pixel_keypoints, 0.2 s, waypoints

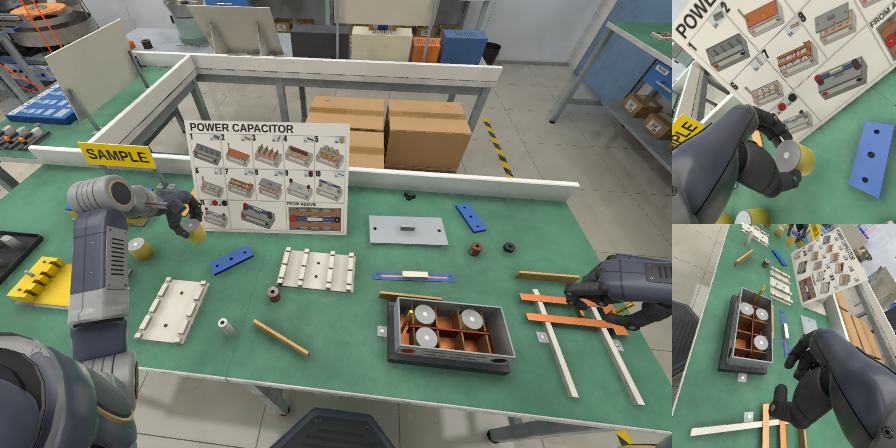R 408 143 452, 0 64 77, -86 -39 33, 13, tips 17 27 106, 17 66 108, 6 44 74, -10 40 66, -22 40 59. L -365 2 709, 0 64 77, -14 76 -63, 37, tips 16 -19 124, 24 -71 125, 6 -71 125, -10 -43 56, -22 -41 51. Base. Head 6 50. Camera 647, 0 -64 -77

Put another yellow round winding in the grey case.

R818577500766641499740623502t501499500i500500500m500500500r500500499l500500500 L351439465366505476376486463t502482496i499510498m500507498r500500500l501501501 B500500501 E499499
